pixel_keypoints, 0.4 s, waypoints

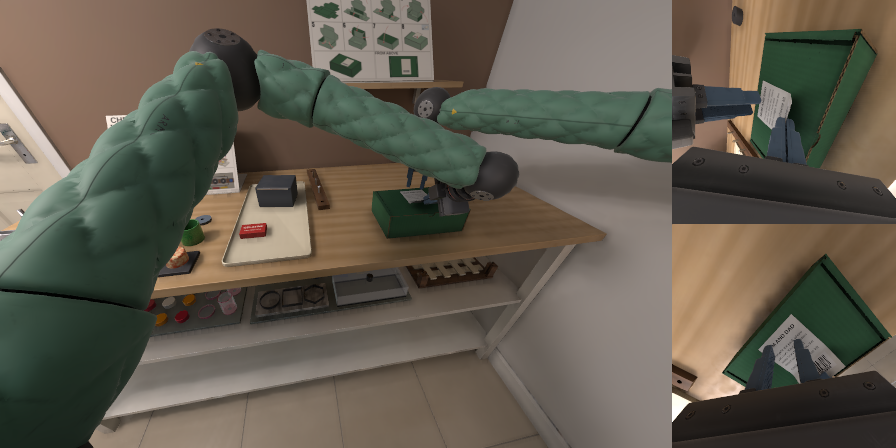R 244 -123 684, 0 82 57, 90 25 -36, 28. L 258 -68 621, -12 10 99, 10 99 -9, 0. Base. Camera 1238, 0 -82 -57

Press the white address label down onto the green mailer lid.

R586378500 L618446502591470501590455502 B500500500
